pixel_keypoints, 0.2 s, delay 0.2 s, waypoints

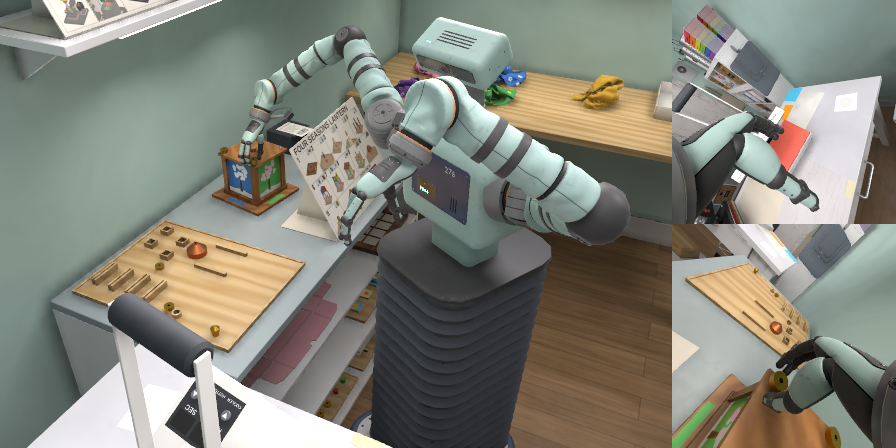R -244 -192 1856, 0 83 56, -60 45 -67, 35, tips 12 15 104, 20 63 105, 5 63 105. L 54 2 946, 0 83 55, 83 -30 46, 81, tips 13 10 103, 18 -89 104, 3 -90 105. Base. Camera 1036, 0 -83 -55

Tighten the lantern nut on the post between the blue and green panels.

R414347501416395504419410496t500499500i500500500m500500500 L537395500561486500507516500 B500500500
